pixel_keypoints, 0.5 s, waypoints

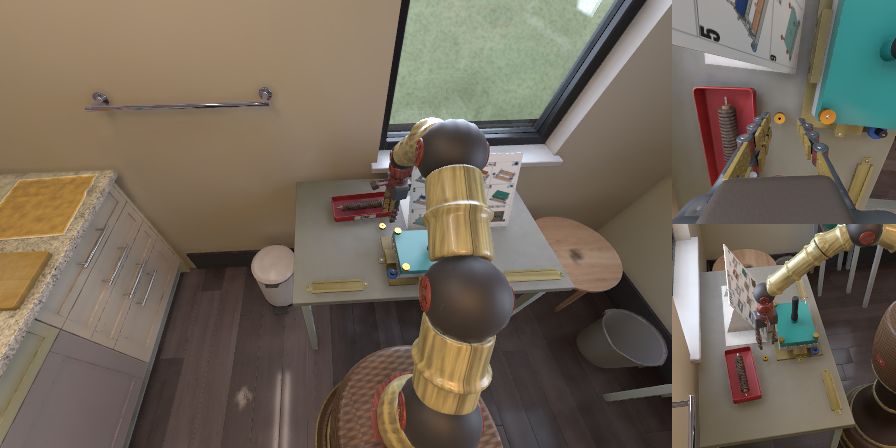R 209 -42 1088, 1 60 80, 21 78 -59, 42. Base. Camera 951, 0 -60 -80

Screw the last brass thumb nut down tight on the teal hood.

R551464550541487542551502549 B500500500
